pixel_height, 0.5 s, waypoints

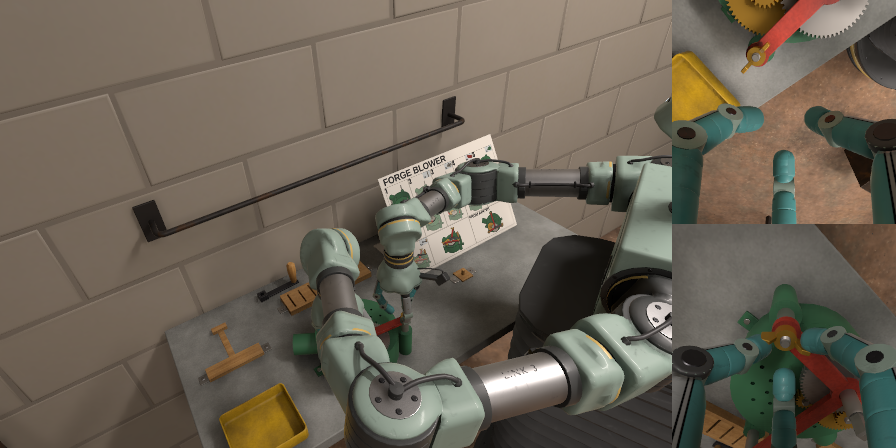R 70 740 666, 0 100 0, -74 0 -67, 26, tips 0 -19 147, 22 10 148, -17 10 147. L -53 676 523, 0 100 0, 91 0 42, 36, tips 0 26 146, 22 -13 147, -23 -13 147. Base. Camera 876, -6 59 81, 100 10 0

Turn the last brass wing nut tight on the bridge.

R400309137500501500508t500487501i489502494m494503500 L342347200500500500499t500500500i500501499m500500500 B500500500
